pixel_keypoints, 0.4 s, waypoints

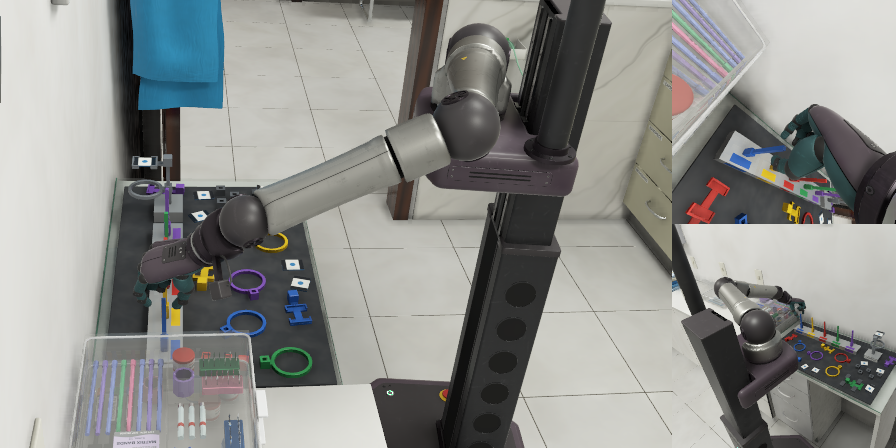R -283 127 1384, -18 63 76, -98 -9 -16, 18, tips 15 24 124, 15 70 125, 6 43 74, -10 40 66, -22 39 59. Base. Camera 1812, 9 -84 -54

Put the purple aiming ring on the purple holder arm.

R345516519355590514328588513t500495500i500505500m500500500r500500500l501500499 B500500500
